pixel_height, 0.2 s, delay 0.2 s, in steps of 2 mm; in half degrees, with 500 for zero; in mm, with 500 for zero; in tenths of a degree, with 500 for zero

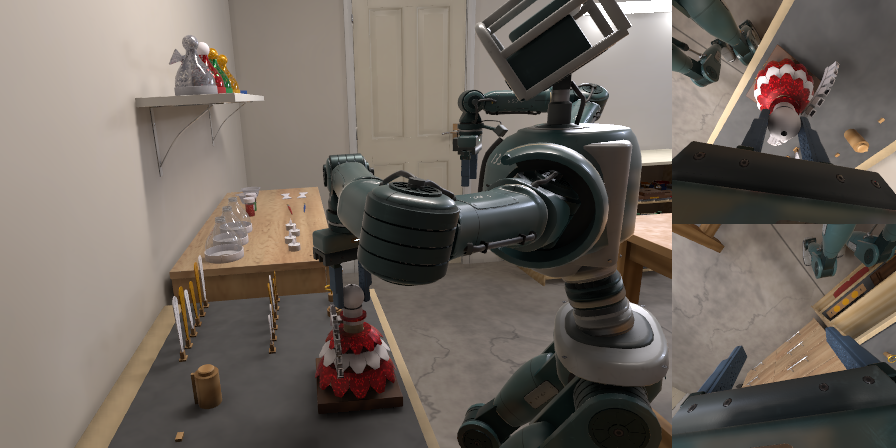R 363 239 1297, 0 100 0, -43 0 -90, 110. L 10 324 724, 0 100 1, -89 0 -46, 39. Base. Camera 1306, -1 26 96, 100 5 0

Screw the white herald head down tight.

R468177534 L351296491500500500492 B500500500
